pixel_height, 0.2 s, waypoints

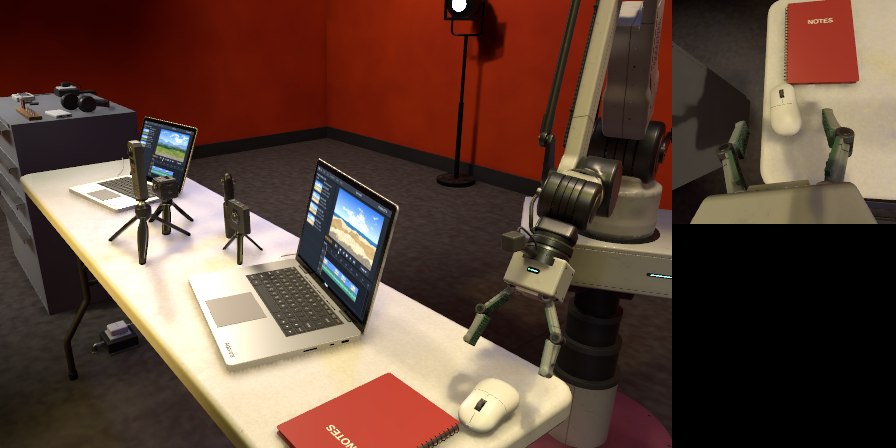R 244 474 712, -41 81 -42, -71 0 70, 102. Base. Camera 555, 0 35 94, 100 0 0

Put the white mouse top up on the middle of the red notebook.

R496383044500498500491 B500500500
